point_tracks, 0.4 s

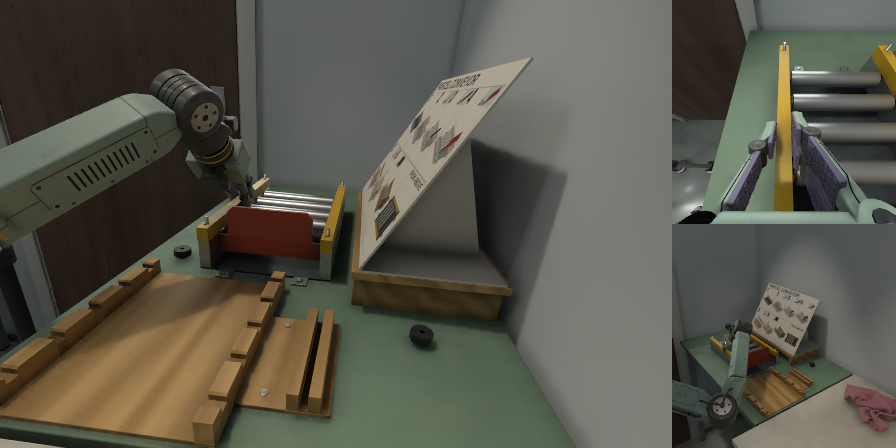R -192 -59 656, 1 40 92, 99 10 -6, 17. Base. Camera 268, 7 -93 -36
0: (219.0, 159.0, 0.546)
1: (230.2, 192.8, 0.657)
2: (248.4, 194.5, 0.655)
base: (0.000, 0.000, 0.000)

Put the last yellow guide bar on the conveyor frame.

0: (219.4, 158.2, 0.546)
1: (227.7, 192.5, 0.657)
2: (250.9, 194.8, 0.654)
